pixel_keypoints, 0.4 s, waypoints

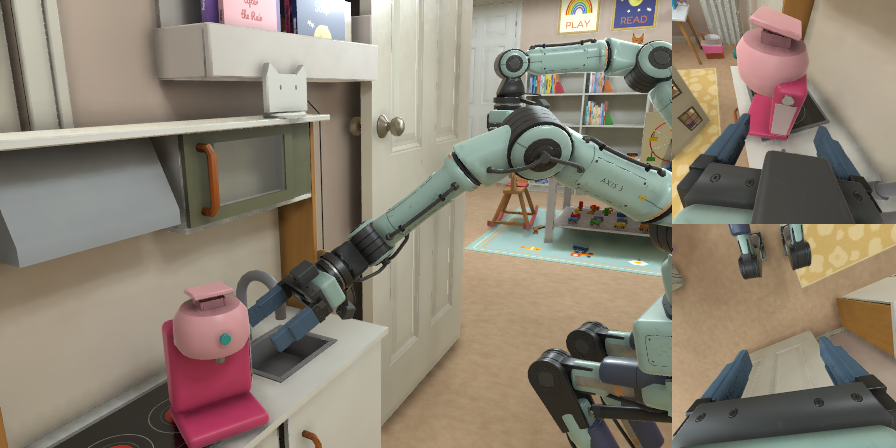R 402 -146 1250, 2 97 24, -71 18 -68, 94. L -108 160 816, -75 57 -33, -52 -20 83, 92. Camera 464, -2 -97 -24

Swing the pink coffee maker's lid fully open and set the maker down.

R670330500 L445634464370688464396735459
